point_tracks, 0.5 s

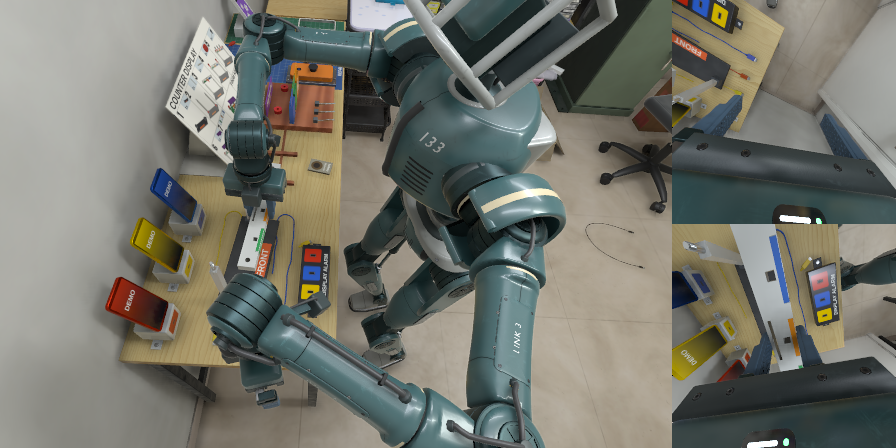R -160 -27 805, -6 55 84, 99 12 -1, 34. L -105 204 569, -5 55 84, 23 82 -52, 110. Base. Camera 906, 6 -54 -84
0: (253.2, 173.3, 0.705)
1: (247.6, 208.7, 0.806)
2: (272.6, 211.7, 0.805)
10: (255.2, 334.4, 0.468)
11: (271.6, 404.7, 0.535)
12: (259.6, 317.4, 0.603)
base: (0.000, 0.000, 0.000)

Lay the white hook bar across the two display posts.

0: (224.0, 172.7, 0.710)
1: (229.8, 208.9, 0.810)
2: (239.1, 210.0, 0.810)
10: (255.1, 334.4, 0.468)
11: (271.5, 404.6, 0.535)
12: (259.6, 317.4, 0.603)
